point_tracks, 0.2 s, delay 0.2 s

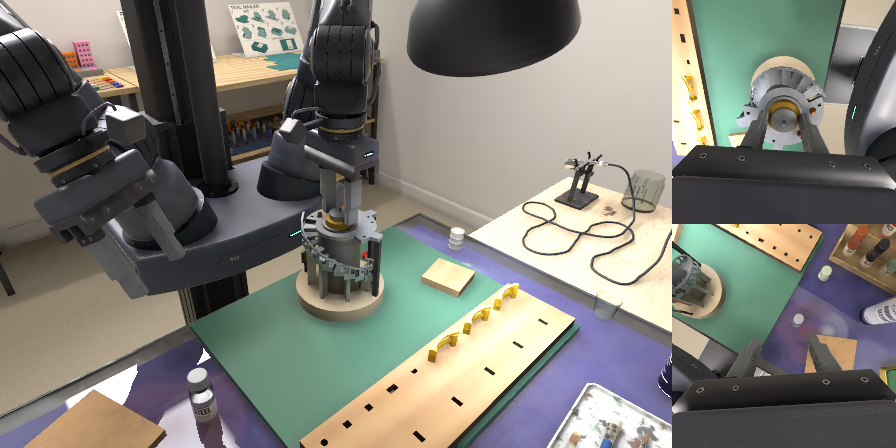R -203 48 487, 41 83 37, -26 50 -83, 61. L 6 -22 665, -1 86 50, -65 -39 66, 41. Base. Camera 488, 0 -86 -51
0: (87.1, 172.3, 0.443)
1: (174.2, 246.6, 0.521)
2: (130.3, 288.7, 0.454)
10: (339.8, 132.9, 0.605)
11: (326.3, 201.8, 0.685)
12: (352.4, 216.4, 0.645)
base: (0.000, 0.000, 0.000)

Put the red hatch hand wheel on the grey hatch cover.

0: (87.0, 172.1, 0.443)
1: (174.2, 246.4, 0.521)
2: (130.3, 288.6, 0.453)
10: (340.1, 125.0, 0.599)
11: (326.4, 195.6, 0.679)
12: (352.7, 209.8, 0.640)
